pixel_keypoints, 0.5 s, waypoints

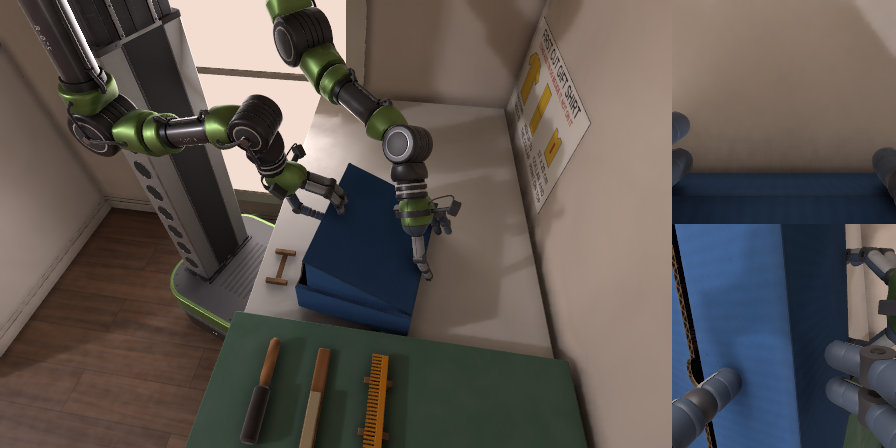R -13 -29 788, 74 52 42, 62 -32 -71, 48, tips 0 -33 145, 12 32 147, -12 32 147. L 209 56 805, 46 68 57, -40 73 -56, 105, tips 0 61 146, 12 -62 147, -12 -61 147. Base. Camera 730, -2 -65 -76

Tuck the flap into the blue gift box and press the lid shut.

R449431504486488500504472505t500499500i500500500m500500500 L578479500589576498605504502t500501500i500499500m500499500 B500500500
